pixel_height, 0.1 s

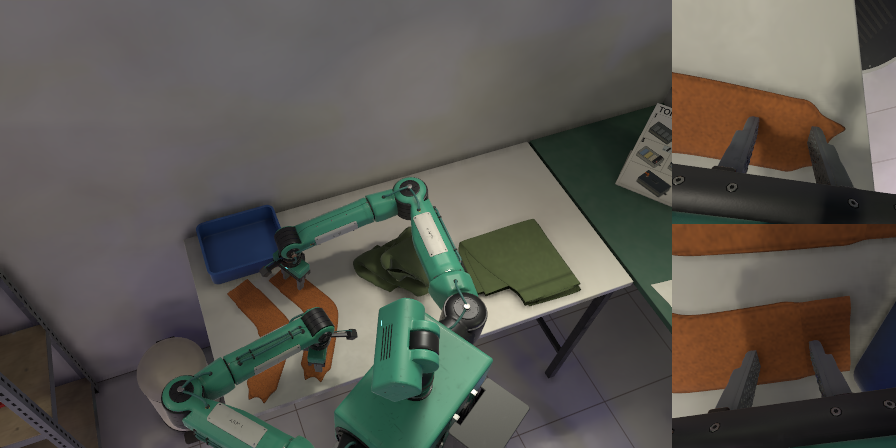R -146 1629 988, 0 100 0, -76 0 65, 50. L -59 1630 727, 1 100 0, -12 0 -99, 49. Base. Camera 1650, -1 80 60, 100 1 0

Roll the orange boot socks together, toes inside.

R292280016500500500500 L319358015500501501500
